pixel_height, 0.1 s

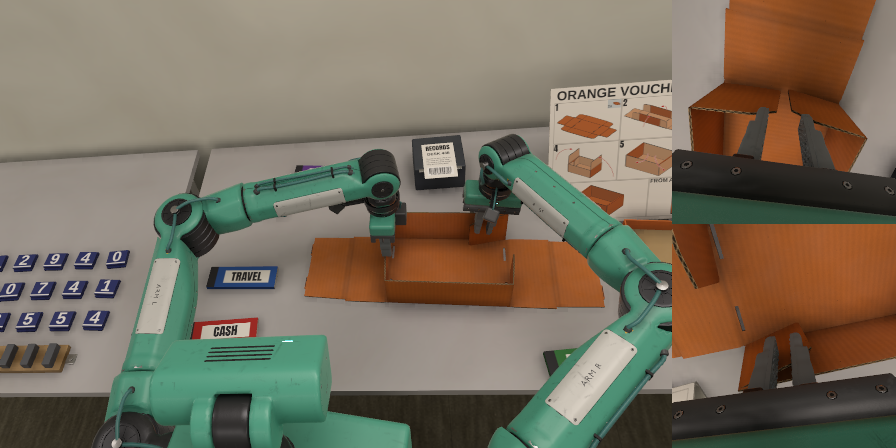R 181 993 791, -12 99 1, -99 -12 11, 14. L -25 977 758, 0 100 0, 11 0 99, 32. Base. Camera 1070, -10 76 64, 99 14 0

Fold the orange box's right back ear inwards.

R487226089500500500501 L386246080499500500502
